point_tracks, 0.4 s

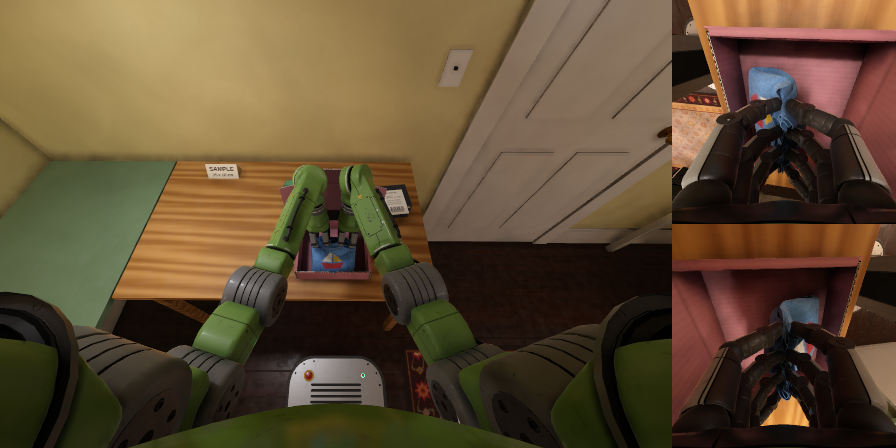R 31 54 835, -9 65 75, 0 76 -65, 2, tips 19 -6 146, 18 13 147, -18 6 148, -18 -7 145. L -45 54 835, 9 65 75, 0 -76 65, 1, tips 18 8 144, 18 -9 147, -18 -6 147, -18 9 146. Base. Head 0 57. Camera 836, 0 -54 -84
0: (349.1, 214.7, 0.745)
1: (344.4, 236.5, 0.843)
2: (344.6, 241.9, 0.828)
3: (0.019, -0.006, 0.146)
4: (0.018, 0.013, 0.147)
5: (-0.018, 0.006, 0.148)
6: (-0.018, -0.007, 0.145)
10: (316.0, 214.7, 0.745)
11: (321.4, 236.6, 0.842)
12: (321.2, 241.8, 0.828)
13: (0.018, 0.008, 0.144)
14: (0.018, -0.009, 0.147)
15: (-0.018, -0.006, 0.147)
16: (-0.018, 0.009, 0.146)
base: (0.000, 0.000, 0.000)
head: (0.000, 0.998)

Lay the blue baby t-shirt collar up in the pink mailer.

0: (349.0, 215.9, 0.752)
1: (344.3, 235.8, 0.854)
2: (344.4, 240.7, 0.842)
3: (0.019, 0.022, 0.128)
4: (0.018, -0.028, 0.119)
5: (-0.018, -0.035, 0.117)
6: (-0.018, 0.029, 0.120)
10: (316.3, 215.6, 0.753)
11: (321.7, 235.5, 0.855)
12: (321.5, 240.4, 0.843)
13: (0.019, -0.016, 0.130)
14: (0.018, 0.030, 0.119)
15: (-0.018, 0.034, 0.116)
16: (-0.018, -0.031, 0.119)
head: (0.002, 0.998)
